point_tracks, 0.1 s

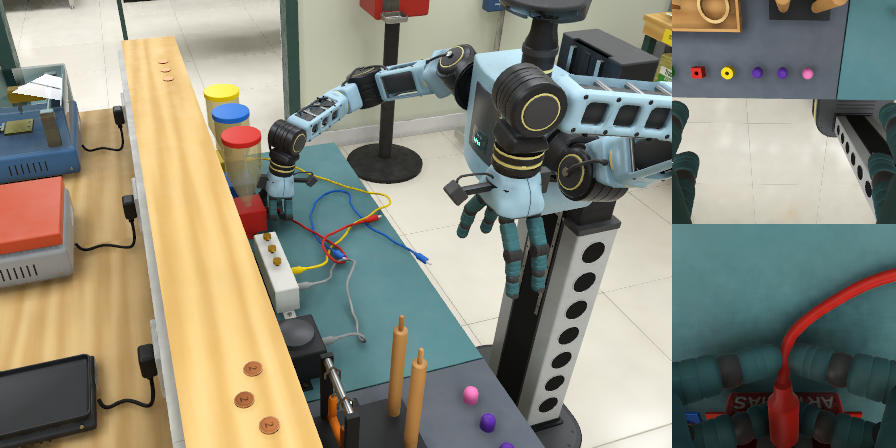R -154 -9 1563, -20 84 50, 32 54 -78, 0, tips 19 -7 106, 19 9 107, -19 5 108, -19 -5 107. L 216 40 856, -1 82 57, -32 -54 78, 112, tips 19 66 131, 19 -66 131, -19 -66 131, -19 66 131. Base. Camera 1690, 1 -82 -57
0: (279.3, 175.8, 1.503)
1: (270.6, 217.1, 1.571)
2: (272.6, 221.5, 1.556)
3: (0.019, -0.007, 0.106)
4: (0.019, 0.009, 0.107)
5: (-0.019, 0.005, 0.108)
6: (-0.019, -0.005, 0.107)
10: (512.7, 175.5, 0.787)
11: (473.8, 226.3, 0.907)
12: (524.7, 284.2, 0.805)
13: (0.019, 0.066, 0.131)
14: (0.019, -0.066, 0.131)
15: (-0.019, -0.066, 0.131)
16: (-0.019, 0.066, 0.131)
base: (0.000, 0.000, 0.000)

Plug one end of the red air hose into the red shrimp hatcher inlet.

0: (273.6, 172.3, 1.493)
1: (264.6, 214.0, 1.561)
2: (266.6, 218.4, 1.545)
3: (0.019, 0.010, 0.089)
4: (0.019, -0.017, 0.077)
5: (-0.019, -0.015, 0.080)
6: (-0.019, 0.013, 0.080)
10: (512.1, 177.0, 0.787)
11: (473.2, 227.4, 0.907)
12: (524.1, 285.7, 0.804)
